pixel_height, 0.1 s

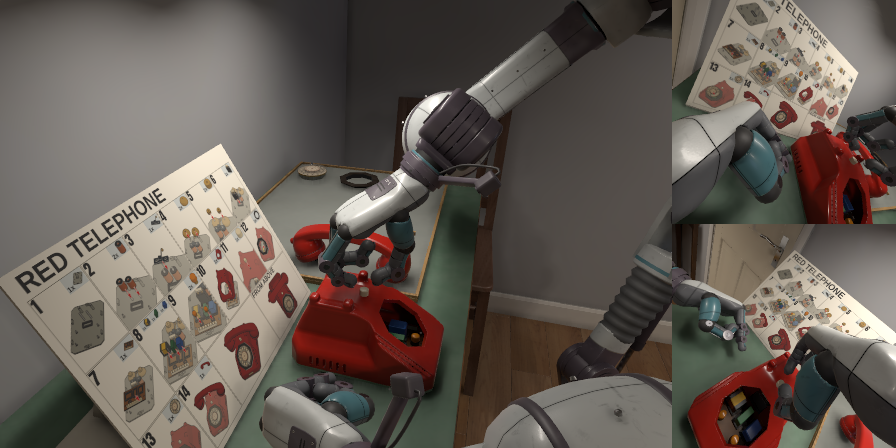R 42 388 589, -7 100 -1, -98 -7 -20, 8, tips 24 38 132, 26 79 134, 9 54 90. L -6 456 461, 24 41 88, 97 -8 -23, 0, tips 29 -53 100, 26 -59 153, 8 -54 93. Base. Camera 503, 0 44 90, 100 -1 0

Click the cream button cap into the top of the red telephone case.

R362284114500500500495t500505501i500497501m500500503 L326385047t500498500i499499500m500500500 B500500500
